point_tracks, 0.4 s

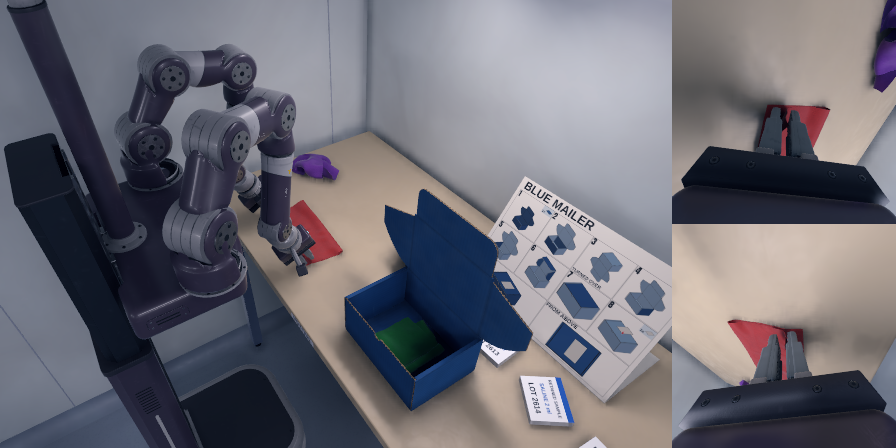R -82 88 1312, 26 37 89, -79 62 -3, 13. L -185 -42 1471, 43 46 78, 73 -68 0, 13. Base. Camera 951, -3 -75 -66
0: (289.4, 240.9, 1.205)
1: (309.5, 252.1, 1.313)
2: (299.9, 259.6, 1.312)
10: (251.6, 188.6, 1.377)
11: (277.8, 205.3, 1.471)
12: (269.9, 212.7, 1.471)
base: (0.000, 0.000, 0.000)

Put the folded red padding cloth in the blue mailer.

0: (284.3, 237.5, 1.178)
1: (305.3, 249.1, 1.285)
2: (295.6, 256.8, 1.284)
10: (244.8, 183.6, 1.354)
11: (271.9, 201.0, 1.447)
12: (263.9, 208.5, 1.447)
